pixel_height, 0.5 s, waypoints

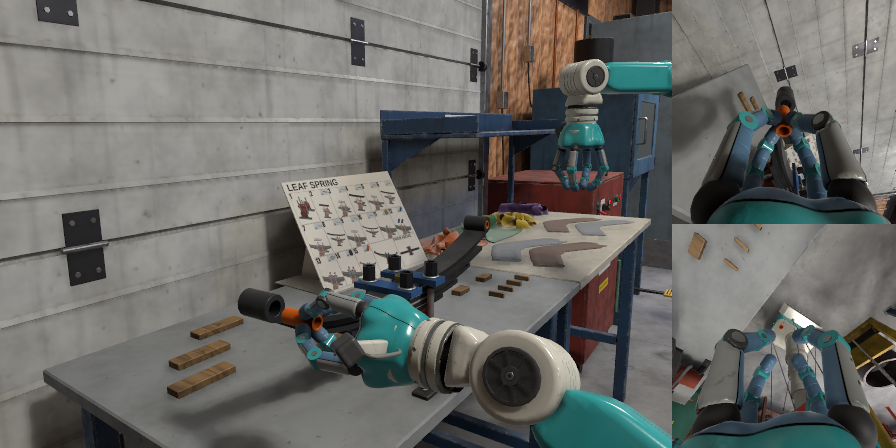R 500 118 1060, 1 100 0, 73 -1 -68, 30, tips 0 -22 123, 22 0 123, 0 22 123, -22 0 123. L -28 188 499, -78 0 62, -29 -89 -36, 12, tips 0 12 123, 13 0 122, 0 -14 122, -13 0 123. Base. Camera 381, 0 17 98, 100 3 0

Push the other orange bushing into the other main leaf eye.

R578184263t500501500i500500500m500500500r499500500 L303315195501500501488t500492496i487498494m501513493r512498494 B500500500
